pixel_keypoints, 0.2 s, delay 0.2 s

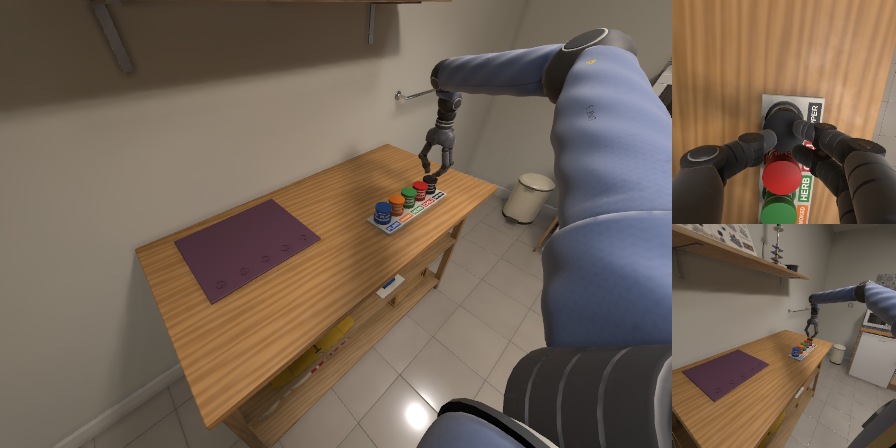R 393 -218 1054, 1 77 64, 67 47 -58, 17, tips 0 -20 176, 15 19 178, -15 20 178. Base. Head -24 40. Camera 627, 0 -76 -65

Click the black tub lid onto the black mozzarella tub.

R602379505593421500597423510t500518493i500486495m500487495 B500500500
